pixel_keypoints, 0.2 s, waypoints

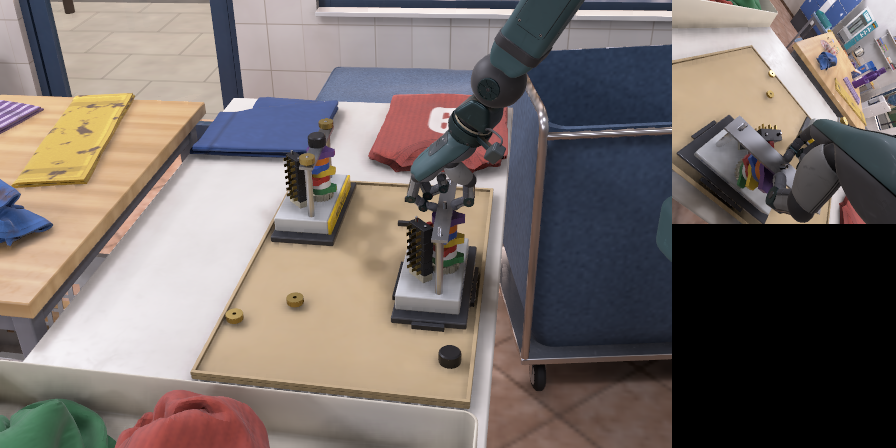R 171 -21 1294, 28 77 58, -93 7 35, 9, tips 18 30 106, 18 64 108, 6 45 63. Base. Camera 805, -5 -86 -52

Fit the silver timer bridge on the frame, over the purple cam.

R592384500617477500600478499t500501500i500498499m500499501 B500500500
